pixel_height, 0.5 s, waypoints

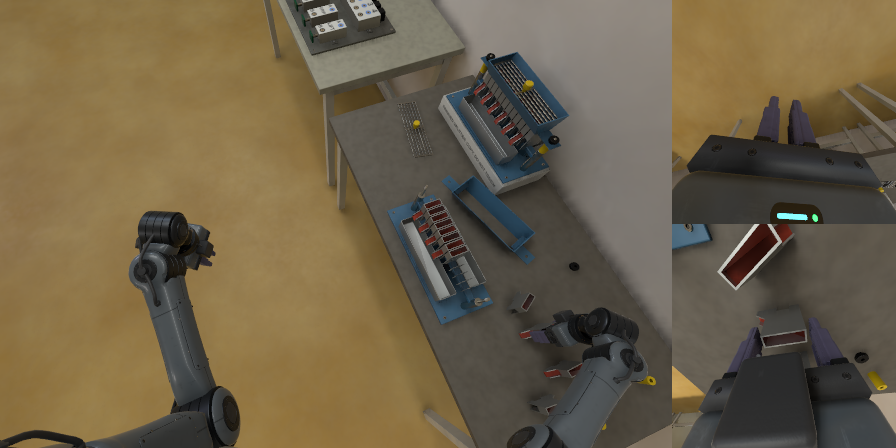R 592 900 28, 0 100 0, 93 0 37, 68. L -332 760 202, 0 100 0, 17 0 99, 17. Base. Camera 966, 0 93 36, 100 0 0

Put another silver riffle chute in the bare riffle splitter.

R547330065500500500481 B500500500
